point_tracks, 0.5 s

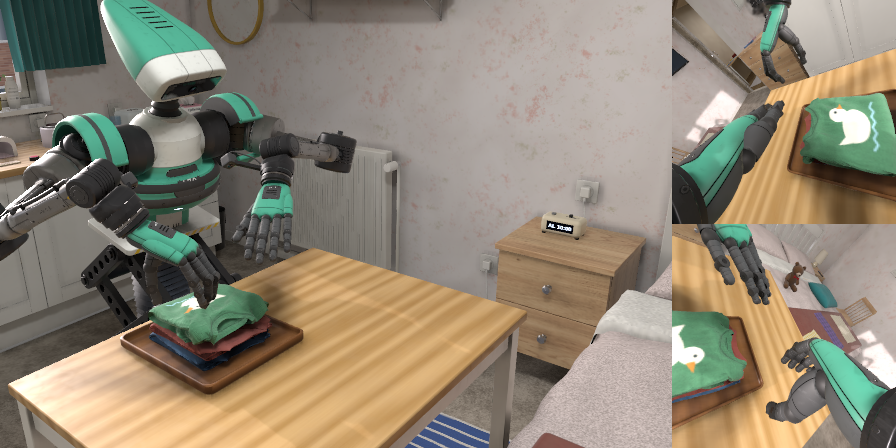R -248 115 981, 2 94 33, 100 -3 2, 63, tips 15 8 124, 21 86 125, 4 86 125, -12 86 122, -28 88 109. L -138 59 1181, -1 98 22, 6 -22 97, 30, tips 55 -104 74, 27 -144 97, 5 -153 102, -18 -145 98, -40 -121 88. Base. Camera 604, -2 -94 -33
0: (172.3, 224.2, 0.941)
1: (154.5, 295.7, 0.980)
2: (206.6, 293.9, 0.982)
3: (0.015, 0.008, 0.124)
4: (0.021, 0.086, 0.125)
5: (0.004, 0.086, 0.125)
6: (-0.012, 0.086, 0.122)
7: (-0.028, 0.088, 0.109)
10: (262.5, 192.1, 1.154)
11: (265.5, 250.0, 1.205)
12: (261.0, 256.9, 1.157)
13: (0.055, -0.104, 0.074)
14: (0.027, -0.144, 0.097)
15: (0.005, -0.153, 0.102)
16: (-0.018, -0.145, 0.098)
17: (-0.040, -0.121, 0.088)
base: (0.000, 0.000, 0.000)

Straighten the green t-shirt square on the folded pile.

0: (172.4, 224.3, 0.941)
1: (154.5, 295.7, 0.980)
2: (206.7, 293.9, 0.982)
3: (0.015, 0.007, 0.124)
4: (0.020, 0.086, 0.125)
10: (280.0, 184.4, 1.137)
11: (282.4, 240.3, 1.199)
12: (281.5, 249.5, 1.152)
13: (0.056, -0.104, 0.074)
15: (0.004, -0.153, 0.102)
16: (-0.018, -0.145, 0.097)
17: (-0.041, -0.124, 0.084)
